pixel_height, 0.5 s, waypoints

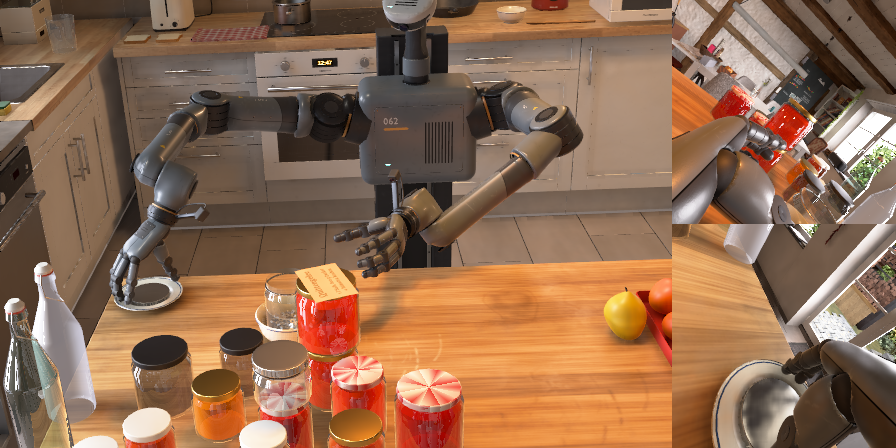R -422 879 1611, 0 100 1, -75 0 -66, 96, tips 17 -13 122, 29 105 124, 6 108 125, -18 107 121. L -4 759 1515, -92 13 -38, -37 10 92, 96, tips 16 13 122, 29 -106 124, 6 -107 125, -18 -107 121. Camera 910, -2 42 91, 100 4 0

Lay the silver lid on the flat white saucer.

R148283037499499500500t500499500i500500500m500499500r500500500 L350246151500501499500t500500500i500500500m500500500r499500500
